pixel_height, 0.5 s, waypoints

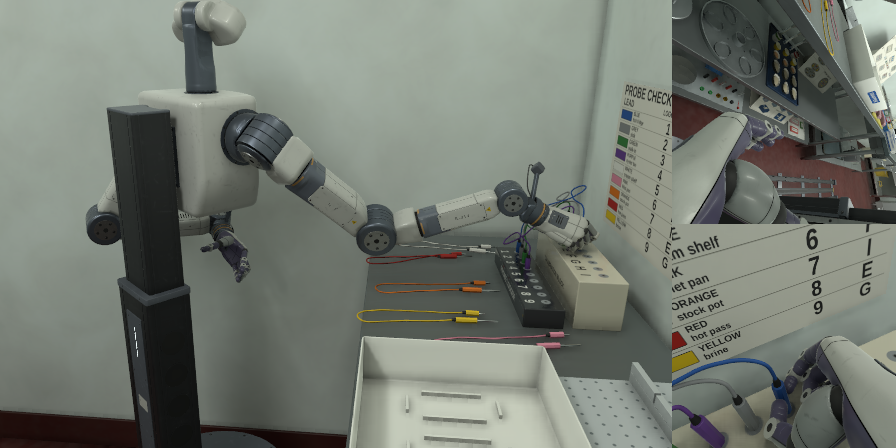R 594 467 1318, 56 66 50, 69 -5 -72, 3, tips 21 34 106, 18 57 107, 6 46 63, -10 44 56, -22 42 51. L -299 576 1449, -24 4 -97, -87 -46 20, 96, tips 15 12 123, 21 -106 124, 4 -106 125, -13 -107 122, -28 -104 102. Base. Camera 591, 0 31 95, 100 -1 0

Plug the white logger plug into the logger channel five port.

R580238124500500500509t497494500i499509500m500498508r500497507l501498507 L223259015 B500500500
